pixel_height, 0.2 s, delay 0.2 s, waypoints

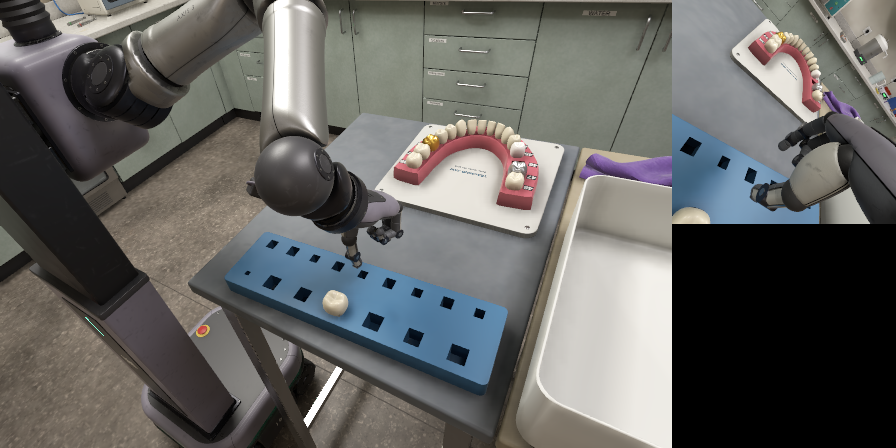R -1 374 359, 0 100 -1, 72 0 69, 29, tips 13 11 105, 13 68 106, 6 36 62, -9 34 55. Base. Camera 477, -9 67 74, 99 13 0

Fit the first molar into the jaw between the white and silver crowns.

R333288070501476501501t500500500i500500500m500500500r500500499 B500499500
